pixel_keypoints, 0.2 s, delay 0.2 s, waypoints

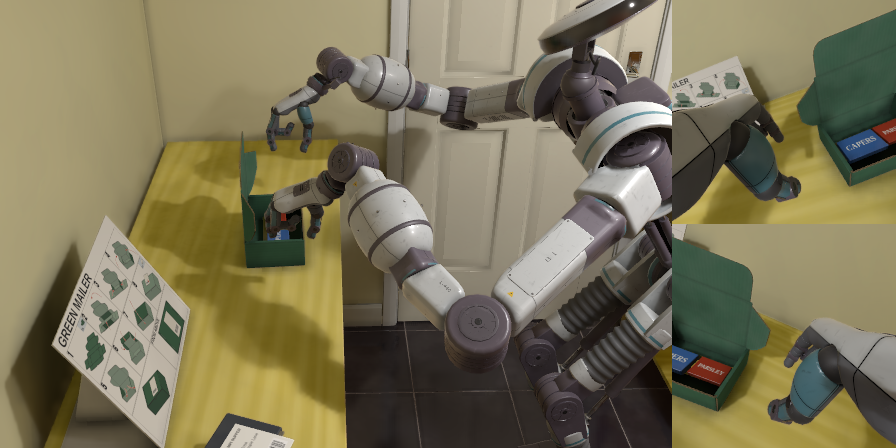R -132 -218 2136, -6 95 29, -100 -4 -8, 40, tips 21 17 153, 21 99 155, 9 54 93. L -100 17 1759, -9 70 71, 99 1 11, 43, tips 21 -14 153, 21 -102 155, 9 -54 93. Base. Camera 1902, -1 -85 -52

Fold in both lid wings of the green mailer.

R452317498456382498437378498t500505500i500495500m500500500 L456450500461509500437506498t500495500i500505500m500500500 B500500500
